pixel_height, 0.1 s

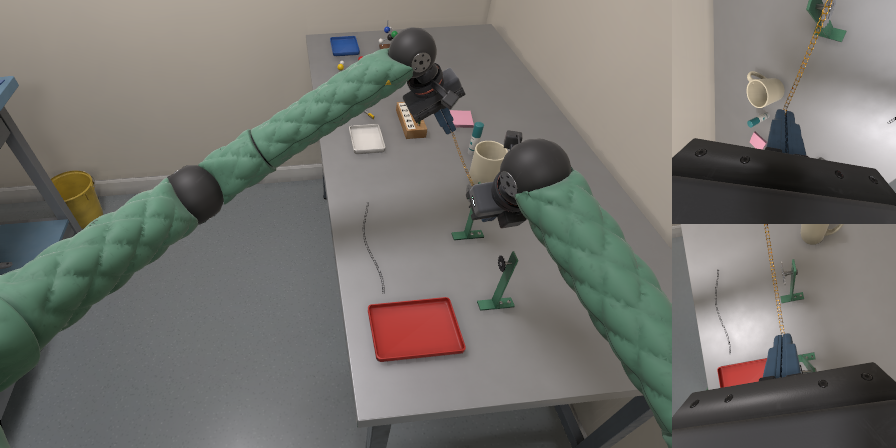R 267 585 565, 2 88 47, 99 -8 13, 0. L 239 579 828, 49 87 11, -85 50 -15, 1. Camera 794, -1 73 68, 100 1 0

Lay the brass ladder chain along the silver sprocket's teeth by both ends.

R497215206512500499501 L452126214505503486499
